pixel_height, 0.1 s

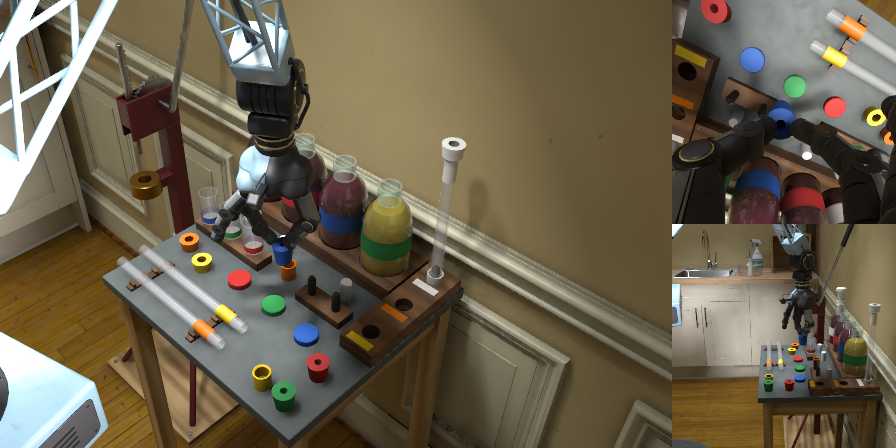R -82 751 887, 1 100 1, -95 0 32, 11, tips 0 -19 175, 30 99 174, 0 16 178, -30 100 175. Camera 935, 1 63 77, 100 -1 0

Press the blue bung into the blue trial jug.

R295196224500500500489t500514494i500496502m500477490r500498501
